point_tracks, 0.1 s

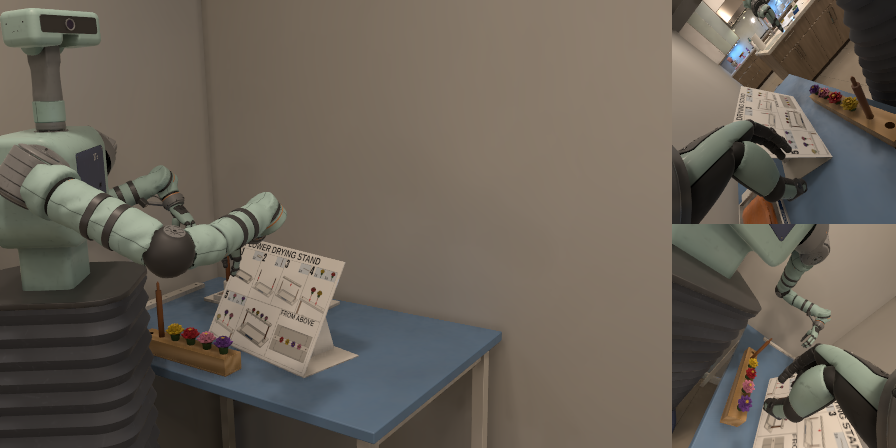R -241 99 1647, -17 91 39, -55 -41 73, 15, tips 13 20 104, 13 59 105, 6 36 62. L -435 59 2097, 2 98 21, -81 -11 58, 36, tips 13 -15 104, 20 -64 105, 6 -64 105. Base. Camera 746, -2 -98 -21
0: (234.5, 218.5, 1.600)
1: (232.1, 270.1, 1.635)
2: (225.2, 263.0, 1.660)
3: (0.013, 0.020, 0.104)
4: (0.013, 0.059, 0.105)
5: (0.006, 0.036, 0.062)
10: (181.7, 202.5, 2.072)
11: (177.8, 242.1, 2.114)
12: (191.1, 244.6, 2.081)
13: (0.013, -0.015, 0.104)
14: (0.020, -0.064, 0.105)
15: (0.006, -0.064, 0.105)
base: (0.000, 0.000, 0.000)

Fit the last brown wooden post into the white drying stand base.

0: (234.5, 218.7, 1.600)
1: (232.0, 270.3, 1.635)
2: (225.2, 263.2, 1.660)
3: (0.013, 0.020, 0.105)
5: (0.006, 0.037, 0.062)
10: (176.7, 206.8, 2.040)
11: (174.0, 246.8, 2.084)
12: (184.9, 249.9, 2.045)
